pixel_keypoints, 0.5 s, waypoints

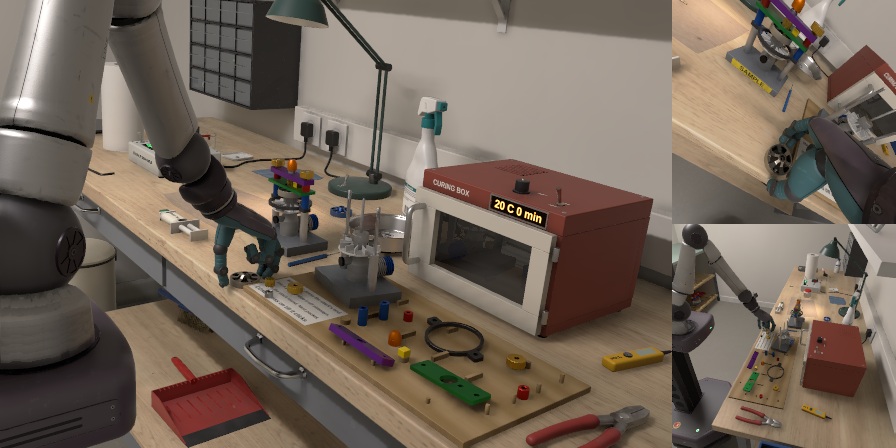R -147 81 1145, -7 95 31, 80 -14 58, 57, tips 15 11 124, 24 83 125, 6 83 125, -10 40 66, -21 39 59. Base. Camera 456, 7 -95 -31

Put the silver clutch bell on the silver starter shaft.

R410471501394581508422573494t500509500i500491500m500492500r500500499l500500499
